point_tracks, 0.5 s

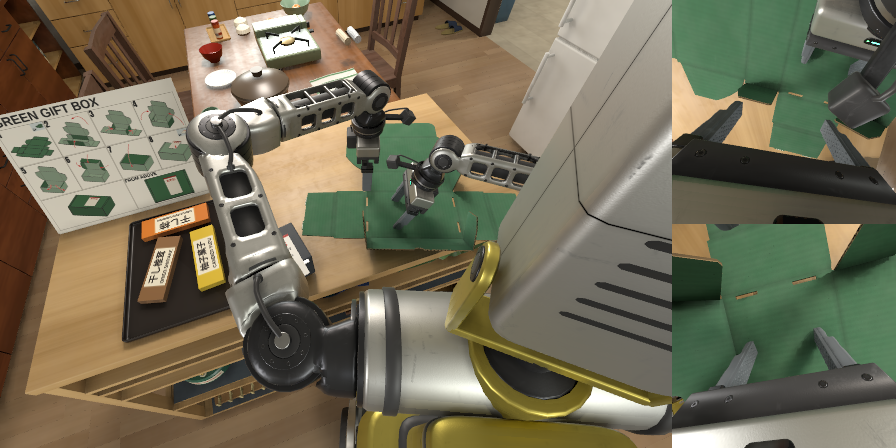R 159 -33 805, -33 53 78, 5 -82 58, 80. L 74 -140 760, 6 50 87, -4 87 -49, 110. Base. Camera 662, -5 -58 -81
0: (422.3, 180.3, 0.711)
1: (397.8, 225.9, 0.776)
2: (395.5, 195.1, 0.834)
10: (367.1, 127.8, 0.656)
11: (365.8, 187.1, 0.728)
12: (365.4, 145.4, 0.792)
base: (0.000, 0.000, 0.000)

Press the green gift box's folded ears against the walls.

0: (420.7, 184.9, 0.723)
1: (397.1, 229.6, 0.788)
2: (394.9, 199.0, 0.846)
10: (366.2, 134.4, 0.742)
11: (365.1, 188.8, 0.802)
12: (364.7, 153.8, 0.877)
